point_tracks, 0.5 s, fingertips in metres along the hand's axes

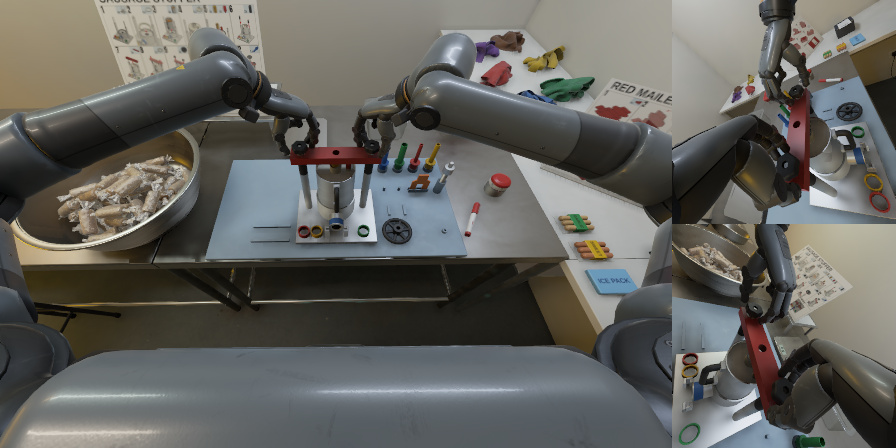R 84 -182 562, 1 54 84, -68 -61 40, 43, tips 17 18 124, 26 77 125, 6 77 125, -13 42 61. L -88 -184 561, -1 53 85, -85 45 -29, 44, tips 17 -16 123, 26 -78 125, 6 -77 125, -13 -41 61. Base. Head 0 58. Camera 652, 0 -52 -85
0: (378.3, 94.1, 0.461)
1: (381.4, 151.6, 0.549)
2: (361.4, 138.7, 0.574)
3 thumb: (0.017, 0.018, 0.124)
4 index: (0.026, 0.077, 0.125)
5 middle: (0.006, 0.077, 0.125)
6 ring: (-0.013, 0.042, 0.061)
10: (289.3, 93.1, 0.459)
11: (284.6, 149.0, 0.551)
12: (309.3, 139.3, 0.570)
13 thumb: (0.017, -0.016, 0.123)
14 index: (0.026, -0.078, 0.125)
15 middle: (0.006, -0.077, 0.125)
16 ring: (-0.013, -0.041, 0.061)
base: (0.000, 0.000, 0.000)
head: (-0.008, 1.020)

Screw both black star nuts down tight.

0: (379.3, 93.0, 0.458)
1: (382.3, 142.4, 0.563)
2: (360.6, 145.6, 0.557)
3 thumb: (0.017, 0.023, 0.124)
4 index: (0.025, 0.071, 0.125)
5 middle: (0.006, 0.071, 0.125)
6 ring: (-0.013, 0.040, 0.067)
10: (289.6, 92.8, 0.459)
11: (297.3, 151.7, 0.546)
12: (299.0, 136.2, 0.575)
13 thumb: (0.017, -0.022, 0.123)
14 index: (0.026, -0.073, 0.124)
15 middle: (0.006, -0.072, 0.125)
16 ring: (-0.013, -0.040, 0.066)
